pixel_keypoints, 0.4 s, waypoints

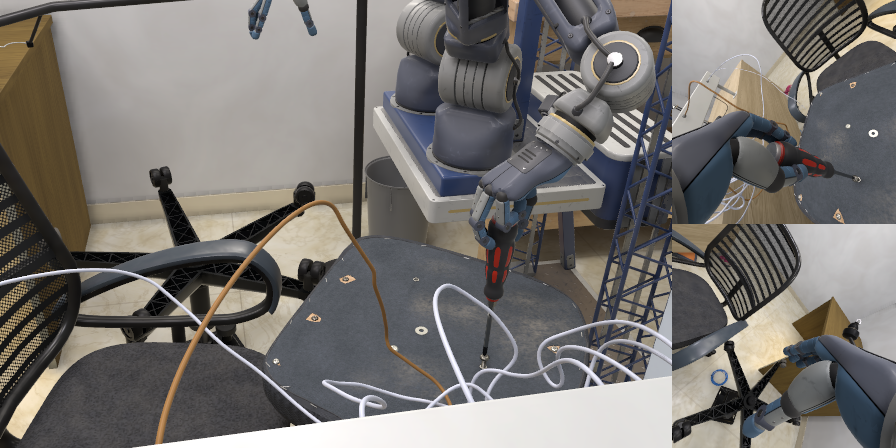R -91 -337 1220, 0 86 51, -98 9 -15, 81, tips 13 -10 103, 18 89 104, 3 90 105, -11 90 102. L 189 12 809, -4 87 49, 93 -14 33, 21, tips 12 -20 104, 20 -53 105, 5 -55 105, -8 -36 47. Camera 1289, 1 -86 -51

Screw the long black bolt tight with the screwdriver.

R445122500476210500419214500 L676371503666509504660523495t500478493i499505499m499515493r500500500
